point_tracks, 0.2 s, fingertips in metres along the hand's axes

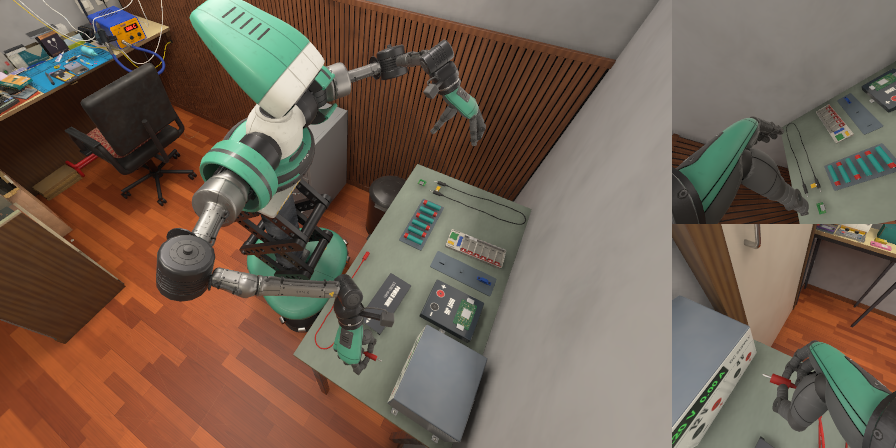R 84 333 799, 48 48 73, -44 86 -27, 2, tips 18 34 106, 18 57 108, 6 45 63, -10 43 56, -22 42 50. L 340 -255 906, 2 56 83, -91 -33 24, 96, tips 15 12 123, 21 -106 124, 4 -106 125, -13 -107 122, -28 -104 102. Base. Camera 945, -2 -56 -83
0: (346.7, 345.3, 0.711)
1: (370.0, 350.4, 0.802)
2: (366.5, 358.8, 0.796)
3 thumb: (0.018, 0.034, 0.106)
4 index: (0.018, 0.057, 0.108)
5 middle: (0.006, 0.045, 0.063)
6 ring: (-0.010, 0.043, 0.056)
7 little: (-0.022, 0.042, 0.050)
10: (467.1, 97.0, 0.807)
11: (433.3, 129.1, 0.920)
12: (473.9, 139.7, 0.892)
13 thumb: (0.015, 0.012, 0.123)
14 index: (0.021, -0.106, 0.124)
15 middle: (0.004, -0.106, 0.125)
16 ring: (-0.013, -0.107, 0.122)
17 little: (-0.028, -0.104, 0.102)
base: (0.000, 0.000, 0.000)

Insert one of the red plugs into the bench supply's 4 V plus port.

0: (350.1, 359.5, 0.728)
1: (372.6, 364.8, 0.816)
2: (368.8, 372.1, 0.812)
3 thumb: (0.019, 0.043, 0.102)
4 index: (0.021, 0.048, 0.103)
6 ring: (-0.010, 0.043, 0.055)
10: (467.2, 97.1, 0.807)
11: (433.4, 129.2, 0.920)
12: (474.0, 139.8, 0.892)
